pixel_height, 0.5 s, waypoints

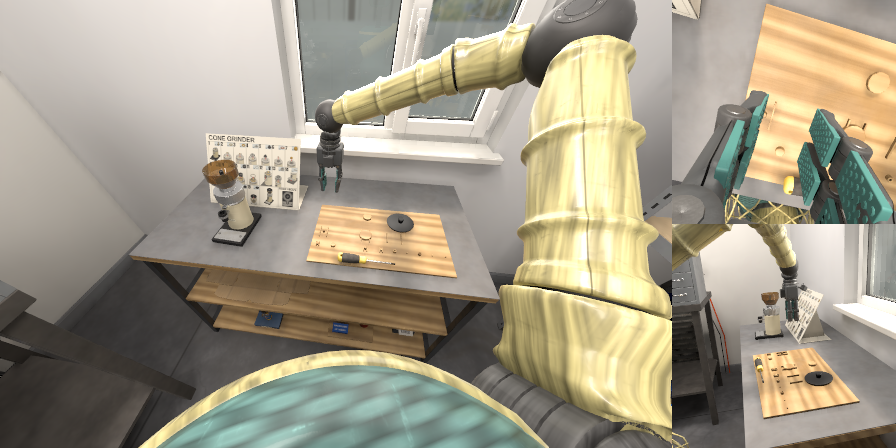R -19 462 674, -1 100 1, 99 1 -15, 37. Camera 665, 0 70 71, 100 0 0

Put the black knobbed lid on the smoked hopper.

R367196147500499499503
